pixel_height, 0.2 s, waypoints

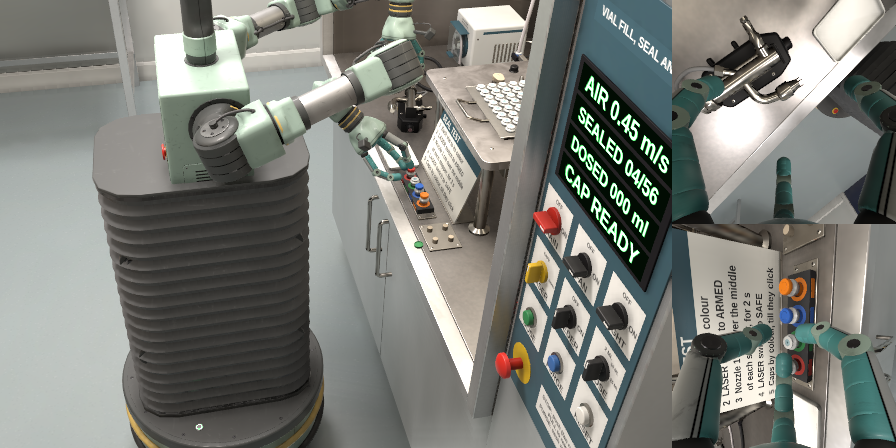R 167 1015 1496, 74 63 -26, -53 77 36, 27, tips 0 -22 147, 19 10 147, -19 11 147. L 170 948 1833, -2 97 -24, -7 -24 -97, 121, tips 0 68 147, 59 -34 147, -59 -34 147. Base. Camera 1093, 1 62 78, 100 -1 0

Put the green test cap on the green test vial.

R405176078510507518500i500500500m500500500 L395073145t500500499i500501500m500500500 B500500500
